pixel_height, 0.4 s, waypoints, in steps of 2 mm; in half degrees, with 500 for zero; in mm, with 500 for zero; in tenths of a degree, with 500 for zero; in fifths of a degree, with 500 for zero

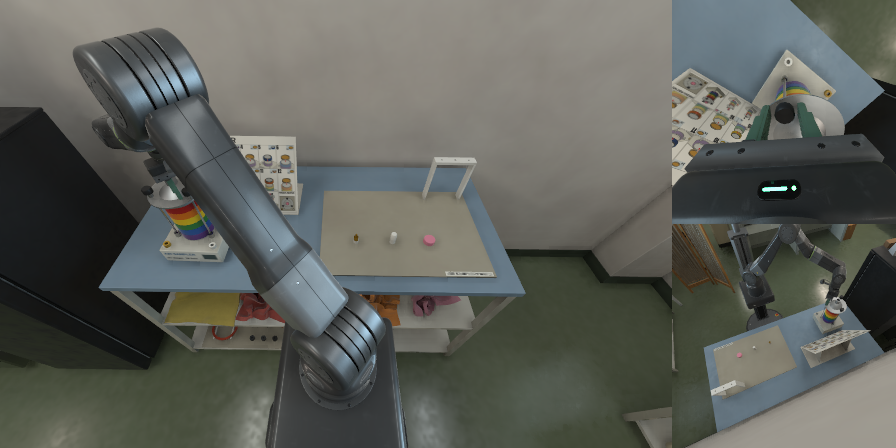R -430 533 584, 0 100 0, -78 0 -63, 38. Base. Head 1 49. Camera 1571, 0 76 65, 100 0 0

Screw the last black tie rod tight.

R186190519500496500500 E499500
